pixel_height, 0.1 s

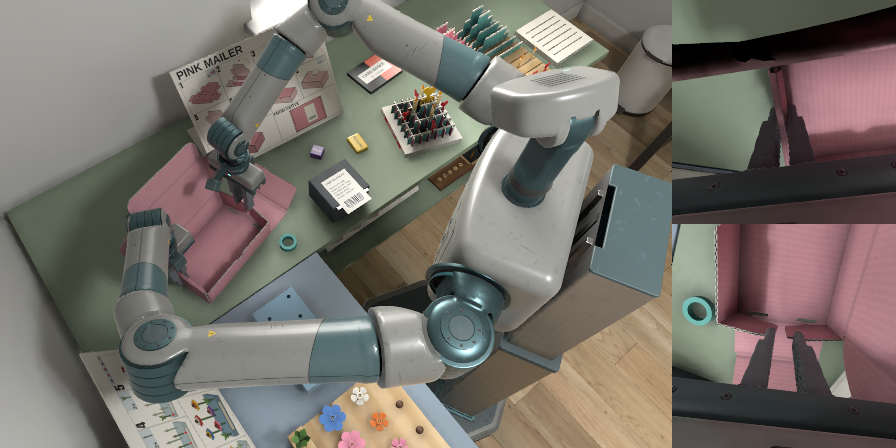R -200 1110 660, -1 100 1, -83 -1 56, 24. L -342 1153 468, -1 100 0, 56 0 83, 10. Base. Camera 1185, 3 88 47, 100 -3 0

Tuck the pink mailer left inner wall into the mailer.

R244202065499499499502 L181276028500501499496 B500500500
